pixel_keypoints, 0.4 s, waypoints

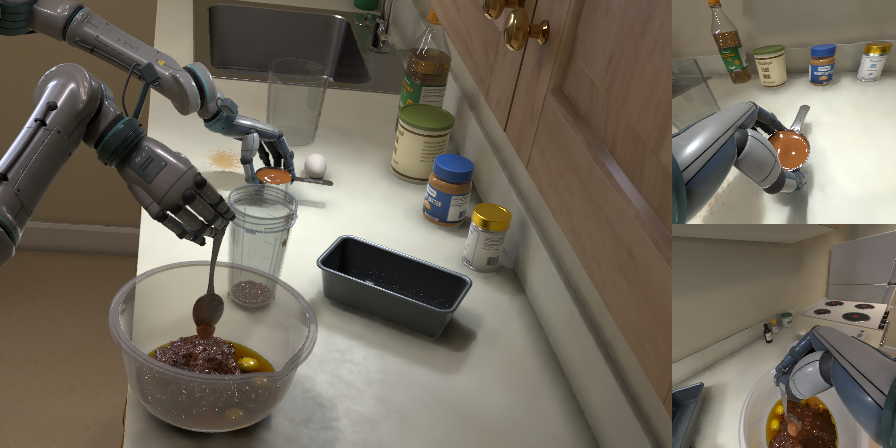R -139 -13 1304, 55 52 65, 51 40 -76, 0, tips 15 42 121, 19 55 121, 4 50 123, -12 55 117, -27 63 107. L -111 -79 1896, 26 96 15, -75 29 -60, 60, tips 16 -8 123, 22 -84 123, 4 -83 123, -13 -75 119, -28 -75 107. Camera 916, 14 -86 -49

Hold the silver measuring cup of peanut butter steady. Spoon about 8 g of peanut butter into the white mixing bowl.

R322401500382477501391488499t501536477i500480491m502480487r500500500 L420337500424441503452426498t498496499i499509500m500502500r500502499l500500500
